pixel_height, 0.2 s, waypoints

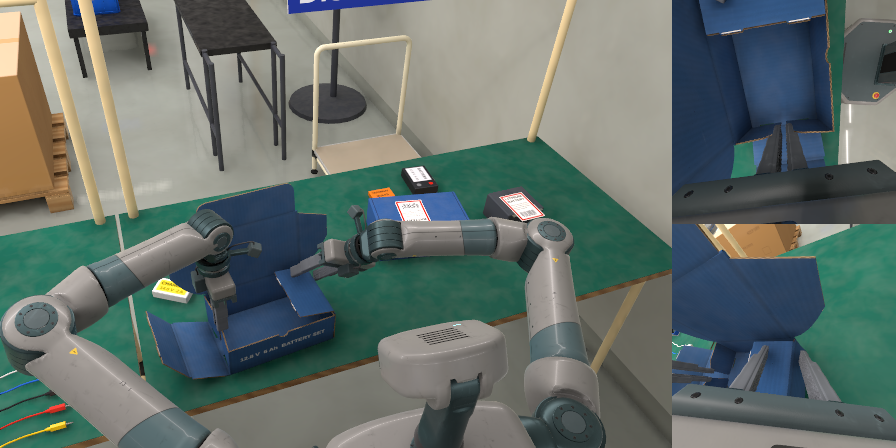R -29 978 996, -63 71 32, 77 51 39, 57. L -210 993 853, 0 100 1, 44 1 -90, 8. Base. Camera 1077, 3 64 77, 100 -4 0

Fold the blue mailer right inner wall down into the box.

R303276088519504483501 L219326067499500499504 B500500500
